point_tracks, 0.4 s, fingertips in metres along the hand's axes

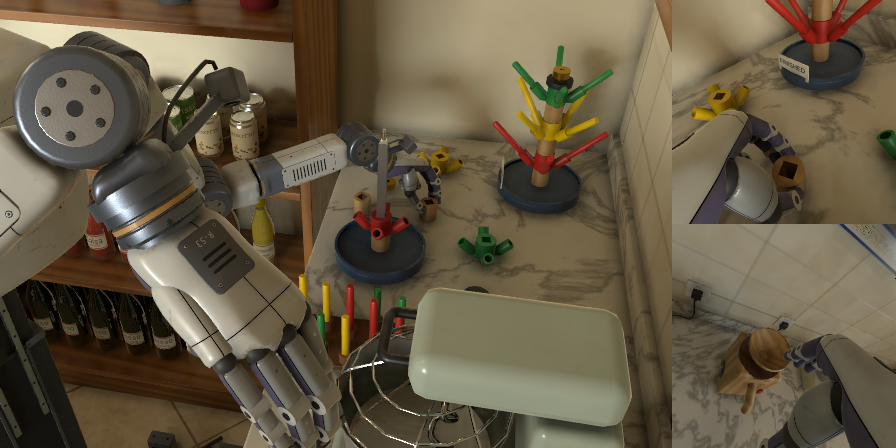R -53 111 521, 1 78 63, 82 36 -45, 96, tips 15 -12 123, 21 106 124, 4 106 125, -13 107 122, -28 104 102. L 191 -42 1527, 39 86 33, -60 51 -62, 30, tips 15 -25 124, 24 -70 125, 6 -69 125, -10 -40 63, -21 -39 57. Base. Camera 969, -1 -78 -63
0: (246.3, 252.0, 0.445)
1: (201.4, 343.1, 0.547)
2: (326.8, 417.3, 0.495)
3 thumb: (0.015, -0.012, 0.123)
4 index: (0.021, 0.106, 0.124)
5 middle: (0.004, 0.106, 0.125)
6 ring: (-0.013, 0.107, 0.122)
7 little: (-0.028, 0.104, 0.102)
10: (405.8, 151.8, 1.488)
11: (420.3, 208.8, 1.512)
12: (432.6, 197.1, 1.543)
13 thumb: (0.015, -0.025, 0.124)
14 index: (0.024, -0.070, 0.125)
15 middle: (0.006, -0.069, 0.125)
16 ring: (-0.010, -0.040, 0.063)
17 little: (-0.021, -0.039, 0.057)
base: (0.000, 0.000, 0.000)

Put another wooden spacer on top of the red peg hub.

0: (246.1, 252.0, 0.445)
1: (201.2, 343.1, 0.547)
2: (326.6, 417.4, 0.495)
10: (404.2, 121.2, 1.433)
11: (419.7, 179.8, 1.460)
12: (429.6, 172.0, 1.480)
13 thumb: (0.016, -0.038, 0.121)
14 index: (0.023, -0.063, 0.124)
15 middle: (0.006, -0.062, 0.123)
16 ring: (-0.010, -0.040, 0.058)
17 little: (-0.021, -0.039, 0.054)
